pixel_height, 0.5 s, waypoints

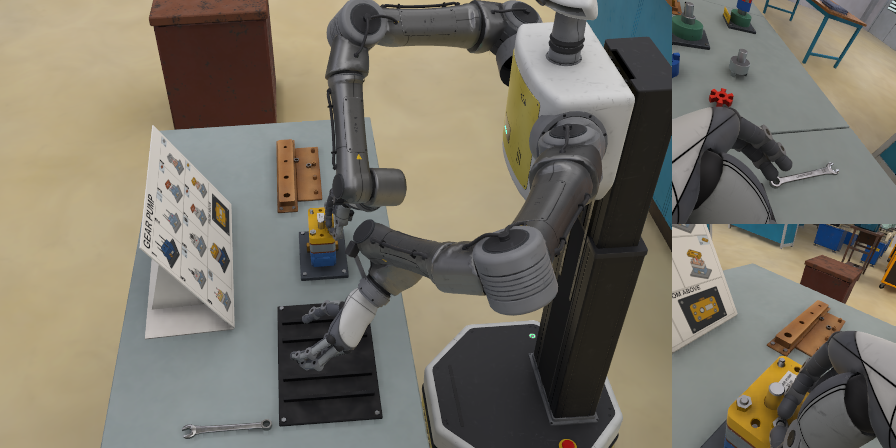R -49 1165 1296, -33 94 -9, -29 -1 96, 0, tips 18 39 123, 19 63 124, 6 47 80, -11 43 71. L -97 1121 950, -78 59 23, 13 -21 97, 68, tips 12 -9 134, 26 -93 135, 7 -93 135, -11 -44 71. Base. Camera 1279, -2 66 75, 100 3 0

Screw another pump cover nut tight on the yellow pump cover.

R330229113500600500499t501507498i501493497m500500497r500500497 L302336157500500500501t500500500i500500500m500499500r500500499 B500500500
